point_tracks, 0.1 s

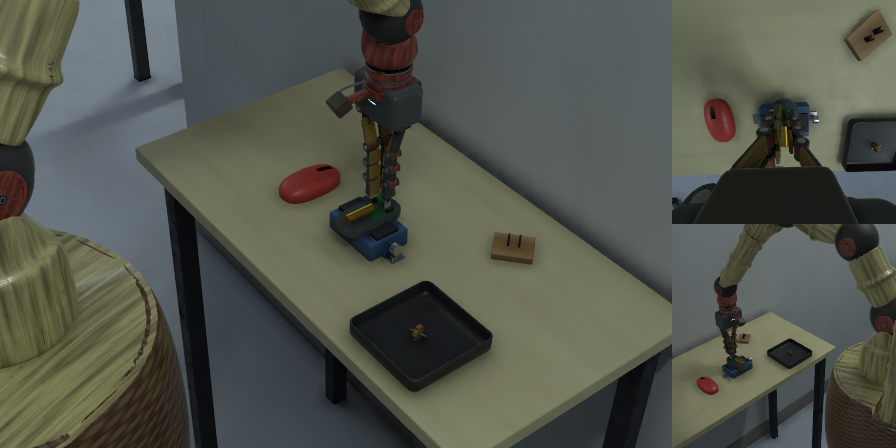R 69 -58 1608, 0 77 64, 59 52 -62, 6. Camera 1063, 0 -77 -64
0: (386.0, 113.2, 1.531)
1: (377.7, 178.3, 1.616)
2: (388.9, 187.3, 1.600)

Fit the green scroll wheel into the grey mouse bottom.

0: (385.3, 115.6, 1.533)
1: (378.3, 181.5, 1.616)
2: (386.9, 188.4, 1.603)
